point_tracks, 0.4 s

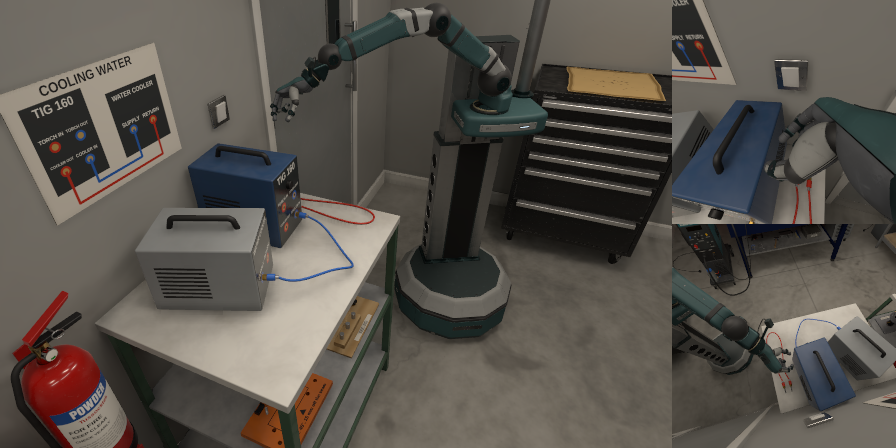R -170 -332 1360, -23 97 -9, -87 -16 47, 20, tips 15 22 124, 15 71 125, 6 43 74. Base. Camera 1725, -3 -81 -59
0: (289.5, 80.1, 1.370)
1: (285.7, 116.6, 1.350)
2: (275.4, 116.0, 1.369)
3: (0.015, 0.022, 0.124)
4: (0.015, 0.071, 0.125)
5: (0.006, 0.043, 0.074)
base: (0.000, 0.000, 0.000)

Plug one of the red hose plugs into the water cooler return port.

0: (286.6, 89.9, 1.381)
1: (285.9, 128.6, 1.386)
2: (274.4, 126.8, 1.396)
3: (0.015, 0.023, 0.124)
